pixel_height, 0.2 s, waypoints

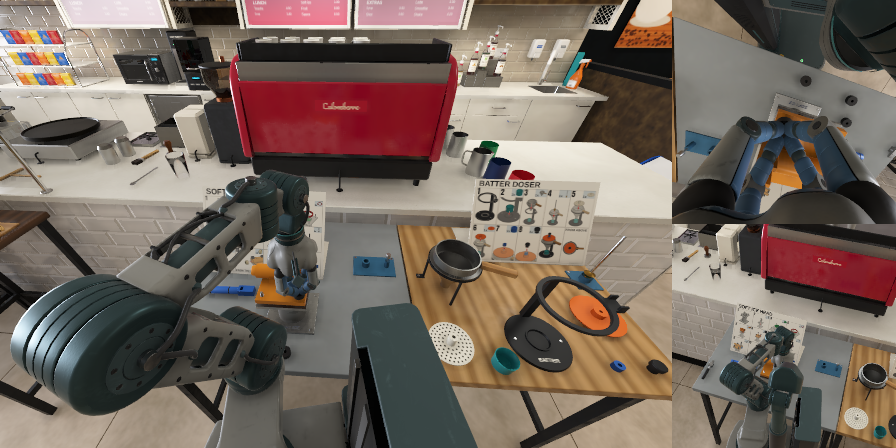R -91 506 383, 1 100 0, -86 1 50, 6, tips 0 -12 158, 13 0 158, 0 12 158, -13 0 158. Base. Head -98 39. Camera 723, 0 64 77, 100 0 0

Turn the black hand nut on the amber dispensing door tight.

R297287210500565500498t500501500i499500500m500499500r501500500 B500500500
